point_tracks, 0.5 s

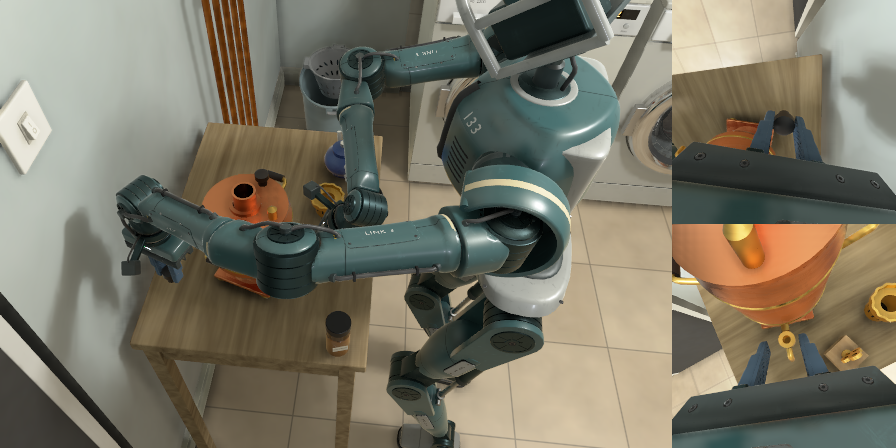R -57 48 1136, -52 35 78, 38 -72 58, 41. L -314 90 1073, -2 62 78, -90 -35 26, 27. Base. Camera 1074, 2 -62 -79
0: (337.6, 226.0, 1.042)
1: (299.9, 258.5, 1.118)
2: (312.5, 235.9, 1.154)
10: (153.3, 232.0, 0.979)
11: (158.0, 266.2, 1.079)
12: (178.4, 275.5, 1.067)
base: (0.000, 0.000, 0.000)

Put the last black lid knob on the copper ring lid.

0: (337.7, 225.9, 1.042)
1: (299.9, 258.5, 1.118)
2: (312.5, 235.9, 1.153)
10: (157.9, 190.6, 0.920)
11: (161.3, 234.6, 1.015)
12: (185.4, 236.5, 1.013)
